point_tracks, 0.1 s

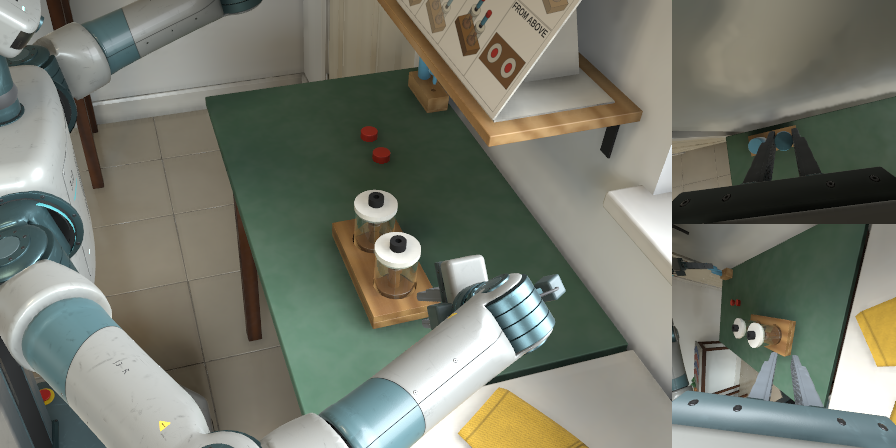R 129 116 1050, -20 8 98, 19 98 -4, 26. L 218 -353 1630, 32 67 67, 20 65 -74, 29. Base. Camera 1720, 1 -75 -66
0: (461.5, 310.3, 0.933)
1: (426.1, 291.5, 1.051)
2: (432.7, 324.4, 1.049)
10: (423.9, 8.4, 1.550)
11: (441.0, 62.4, 1.612)
12: (434.3, 51.3, 1.648)
base: (0.000, 0.000, 0.000)

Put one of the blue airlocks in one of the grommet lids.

0: (461.5, 310.3, 0.933)
1: (426.2, 291.4, 1.051)
2: (432.7, 324.3, 1.049)
10: (418.0, 8.5, 1.546)
11: (433.5, 59.3, 1.619)
12: (430.7, 54.7, 1.634)
